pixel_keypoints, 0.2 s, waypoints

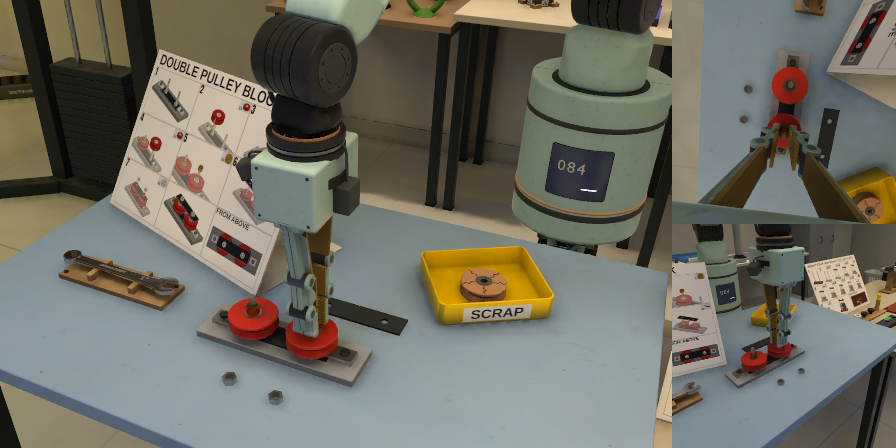R -33 116 898, 0 86 52, 43 -47 77, 18. Camera 635, 0 -86 -52

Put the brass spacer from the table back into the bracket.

R472518502465650496482618507
